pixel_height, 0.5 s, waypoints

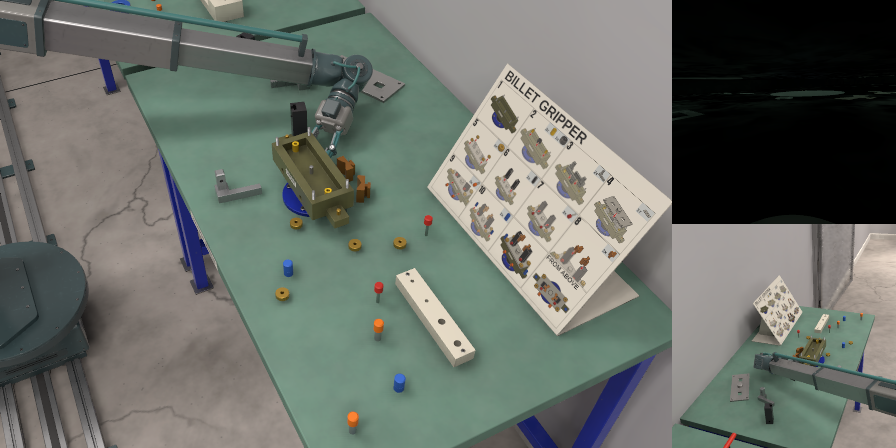R -43 1007 1144, -39 37 -84, 91 0 -42, 33. Base. Camera 1027, 0 73 69, 100 0 0

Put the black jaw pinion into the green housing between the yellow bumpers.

R312160019500500500481
